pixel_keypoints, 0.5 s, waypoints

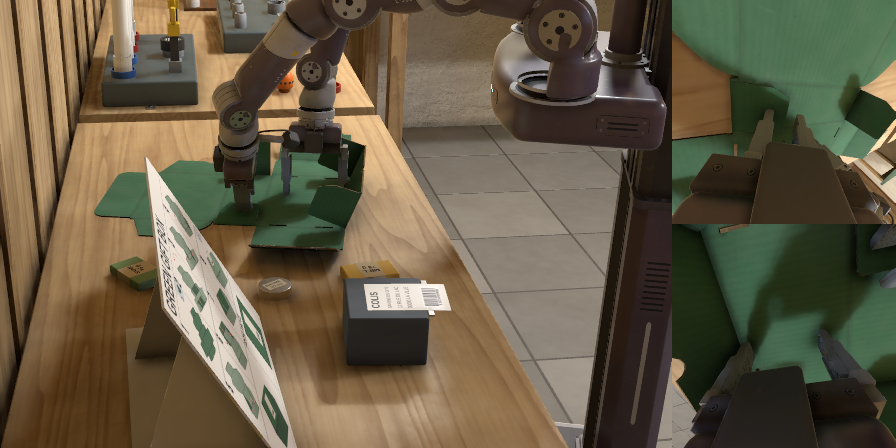R -41 -65 1945, -3 96 28, -100 -4 4, 92. L -163 -49 1870, 1 65 76, 5 -76 65, 30. Base. Camera 1568, 2 -91 -42

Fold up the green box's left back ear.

R480360502509456501447453501 L404376496409433496406466493 B500500500
